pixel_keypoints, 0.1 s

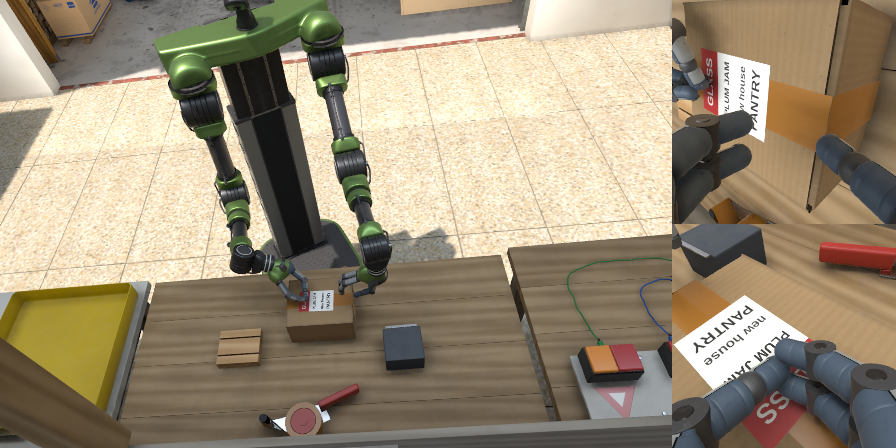R -106 238 1595, 66 75 -4, -70 60 -39, 0, tips 0 -5 144, 12 3 146, -12 2 145. L 46 215 1558, -55 53 64, 83 36 42, 39, tips 0 29 146, 12 -27 147, -12 -27 146. Base. Camera 2273, -12 -64 -76

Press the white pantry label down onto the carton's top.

R448560507473598508469604508t500502500i500499500m500501501 L545568490531599492513589489t500500500i500499500m500500500 B500500500
